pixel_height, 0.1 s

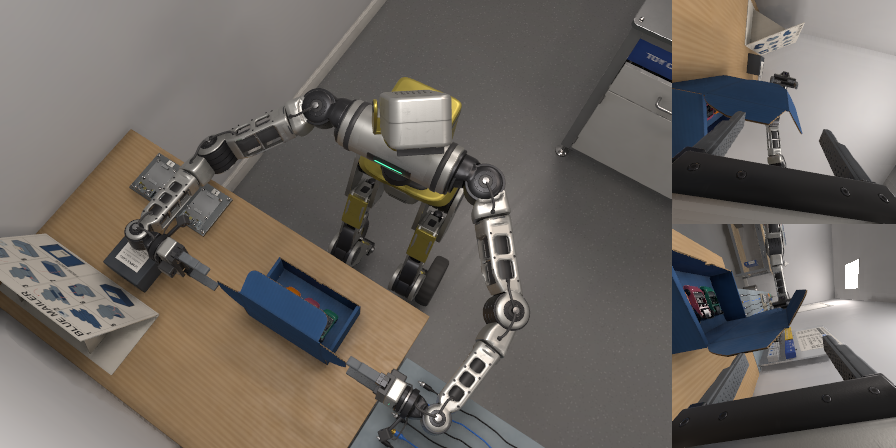R -339 1391 440, 85 0 -53, 1 -100 3, 99. L -1 1391 229, -85 0 53, 1 -100 2, 99. Base. Camera 1615, -3 92 38, 100 3 0

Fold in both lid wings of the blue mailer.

R210278223501500500500 L350365223501500500500 B500500500
